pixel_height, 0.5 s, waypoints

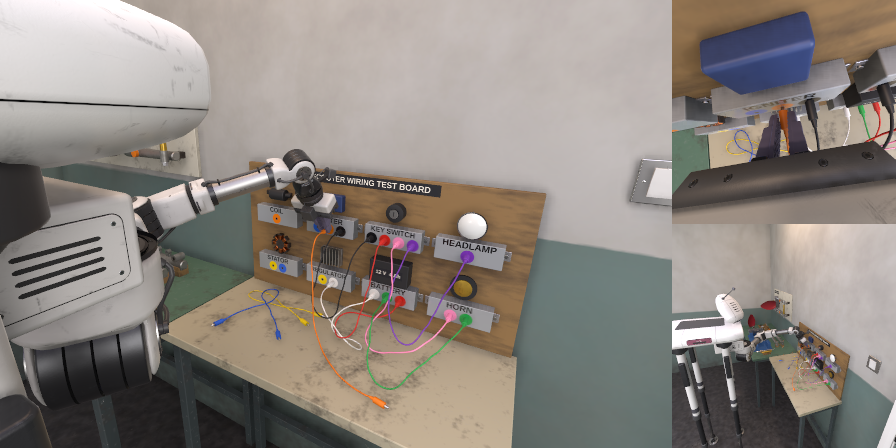R -24 295 914, 27 82 50, 88 0 -48, 12. Base. Camera 563, 1 30 95, 100 -3 0

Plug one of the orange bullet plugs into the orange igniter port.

R326225269501500500488 B500500500
